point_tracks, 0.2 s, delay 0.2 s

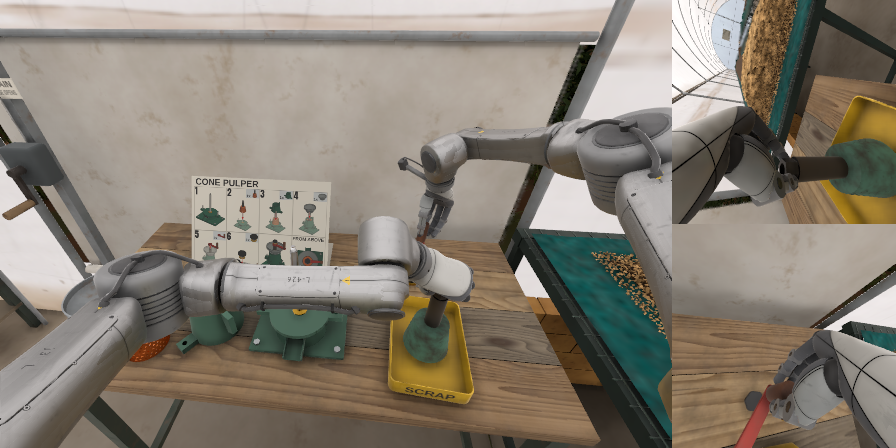R 239 17 822, -24 91 33, 61 -13 78, 19, tips 16 33 134, 25 68 135, 6 68 135, -11 63 132. L 213 136 606, 21 33 92, -94 -19 29, 9, tips 16 -33 134, 17 -68 136, 7 -49 67, -11 -47 60. Base. Head -9 36. Camera 1537, 0 -81 -59
0: (437.9, 187.3, 0.782)
1: (419.7, 230.2, 0.807)
2: (425.2, 228.2, 0.837)
3: (0.016, 0.033, 0.134)
4: (0.025, 0.068, 0.135)
5: (0.006, 0.068, 0.135)
6: (-0.011, 0.063, 0.132)
10: (448.9, 281.8, 0.496)
11: (433.5, 288.6, 0.610)
12: (448.4, 292.3, 0.602)
13: (0.016, -0.033, 0.134)
14: (0.017, -0.068, 0.136)
15: (0.007, -0.049, 0.067)
16: (-0.011, -0.047, 0.060)
base: (0.000, 0.000, 0.000)
head: (-0.152, 0.620)

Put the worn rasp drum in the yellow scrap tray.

0: (438.1, 186.9, 0.781)
1: (420.9, 229.6, 0.811)
2: (424.3, 228.3, 0.830)
3: (0.016, 0.049, 0.129)
4: (0.023, 0.057, 0.133)
5: (0.007, 0.063, 0.133)
10: (445.0, 291.2, 0.508)
11: (433.3, 296.7, 0.622)
12: (443.4, 299.2, 0.616)
13: (0.019, -0.064, 0.120)
14: (0.023, -0.033, 0.119)
